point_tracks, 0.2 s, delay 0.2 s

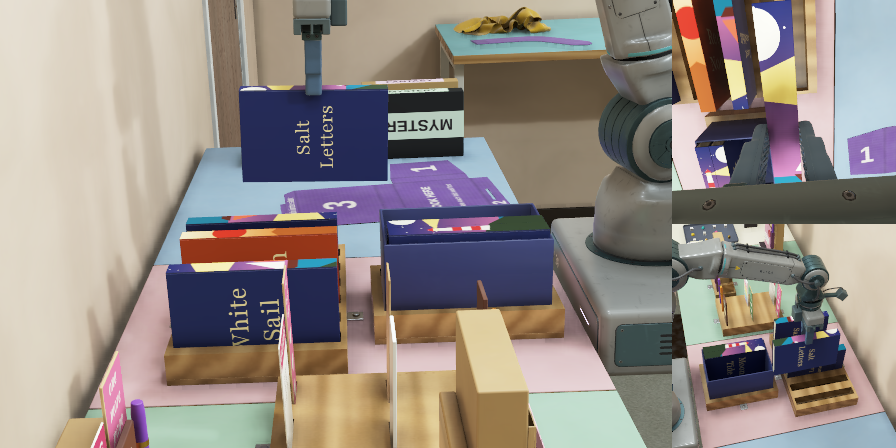R -30 -188 1375, 1 94 34, 0 -34 94, 26. Camera 1379, -4 -94 -33
0: (311.1, -9.6, 1.334)
1: (312.5, 85.7, 1.353)
2: (313.1, 78.5, 1.396)

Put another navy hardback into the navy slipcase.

0: (381.6, -8.5, 1.292)
1: (378.8, 87.6, 1.323)
2: (378.1, 84.3, 1.342)
